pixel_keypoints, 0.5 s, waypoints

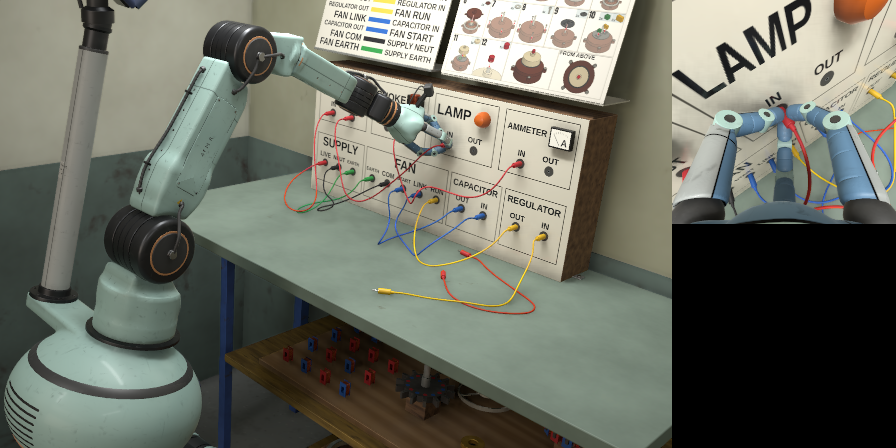R 248 -185 1758, 81 36 45, -10 86 -50, 5, tips 0 -8 142, 10 6 144, -10 7 145. Base. Camera 630, 7 -94 -34

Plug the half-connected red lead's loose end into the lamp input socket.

R566347499606371500606388498t500511493i479489485m521488485 B500500500
